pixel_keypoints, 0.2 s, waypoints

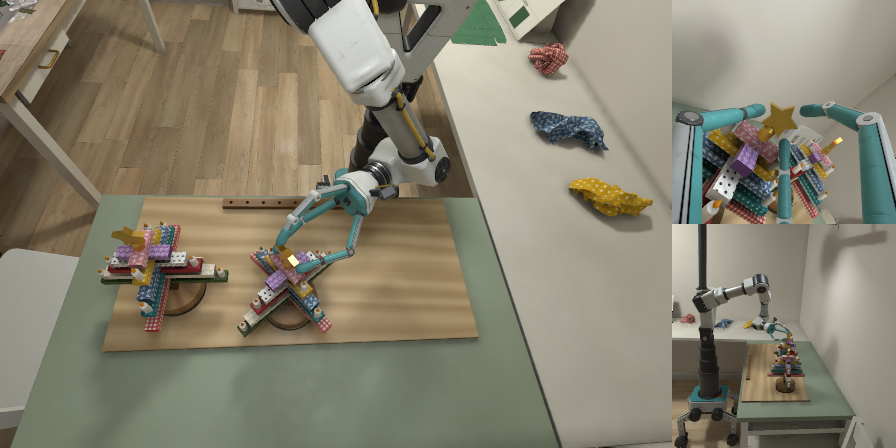R -78 44 535, -69 59 -43, -68 -73 7, 49, tips 0 -33 199, 26 15 199, -26 15 198. Base. Camera 740, 9 -51 -85

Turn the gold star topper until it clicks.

R506470510471557510442508511t500501500i501501501m499500500 B500500500
